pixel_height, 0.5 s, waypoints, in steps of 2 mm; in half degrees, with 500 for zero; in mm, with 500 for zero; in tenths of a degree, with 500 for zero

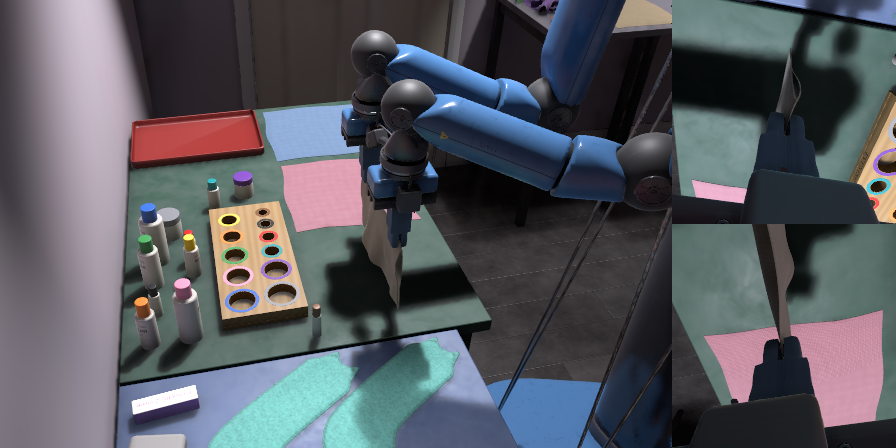R 63 618 980, 0 100 0, -98 0 -21, 2. L 99 618 796, -1 100 1, -98 0 -21, 2. Base. Camera 1565, 0 60 80, 100 -1 0

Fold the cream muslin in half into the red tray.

R367172473500501500498 L395235473499499500498 B506437399
